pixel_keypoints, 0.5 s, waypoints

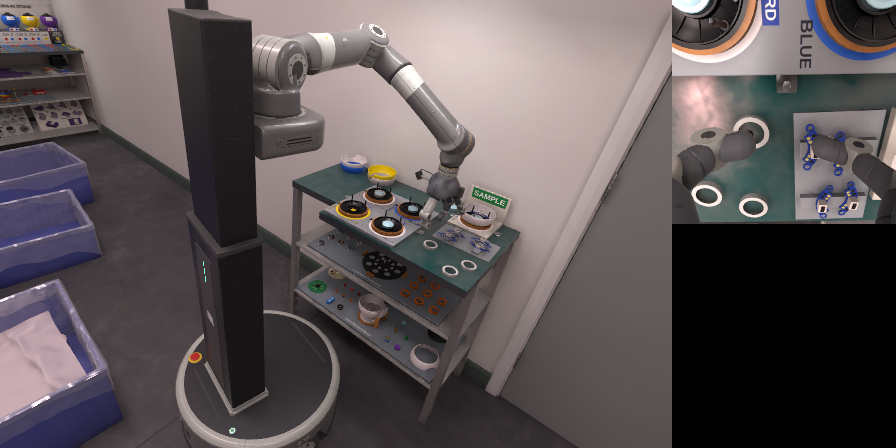R 323 -5 1223, -9 84 53, 71 -32 63, 48, tips 0 -36 158, 30 124 157, 0 35 160, -30 124 157. Base. Camera 674, 9 -84 -53

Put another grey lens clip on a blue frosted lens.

R637485425614534442638534416t500500500i500500500m500500500r500500500 B500500500
